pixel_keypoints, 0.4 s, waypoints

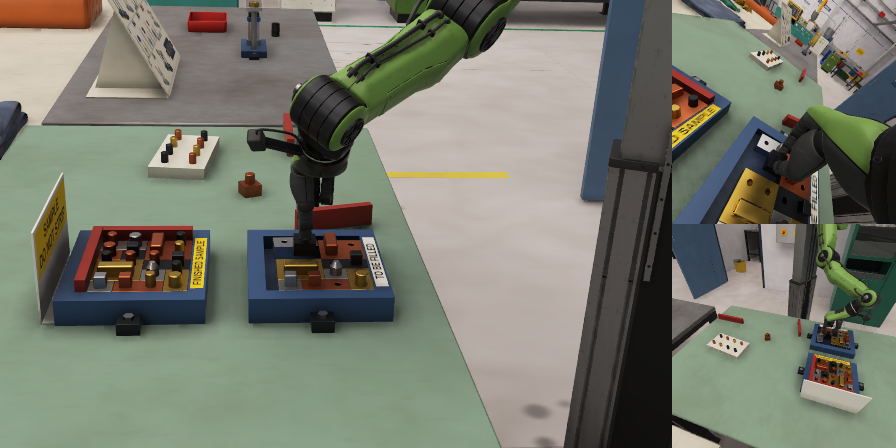R -41 4 1232, -5 90 43, -6 -43 90, 3, tips 15 34 124, 16 58 126, 6 45 63, -10 43 56. Base. Camera 558, 4 -92 -39

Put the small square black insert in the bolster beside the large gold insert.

R473397506469527506469519503t502519493i503481492m500499500r500499501 B500500500
